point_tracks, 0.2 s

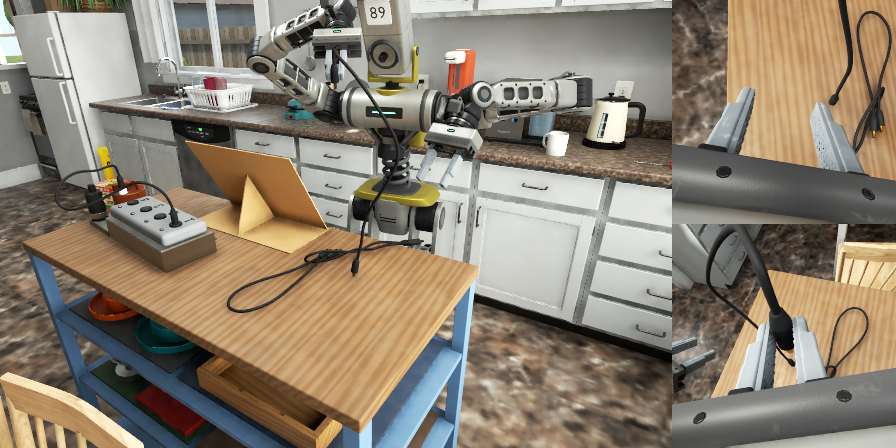R -3 -334 969, -7 88 -46, -99 -2 11, 17. L 210 -99 947, -48 87 -11, -68 -29 67, 50. Base. Camera 1471, -3 -91 -41
0: (337.4, 35.4, 1.024)
1: (342.1, 72.2, 0.967)
2: (325.6, 72.6, 0.971)
10: (456.7, 130.3, 0.960)
11: (418.7, 173.8, 0.971)
12: (445.7, 181.0, 0.923)
base: (0.000, 0.000, 0.000)

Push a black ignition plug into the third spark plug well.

0: (337.4, 36.5, 1.026)
1: (338.3, 73.5, 0.969)
2: (329.4, 73.7, 0.971)
10: (440.3, 149.2, 0.988)
11: (400.4, 188.2, 0.997)
12: (424.5, 196.6, 0.947)
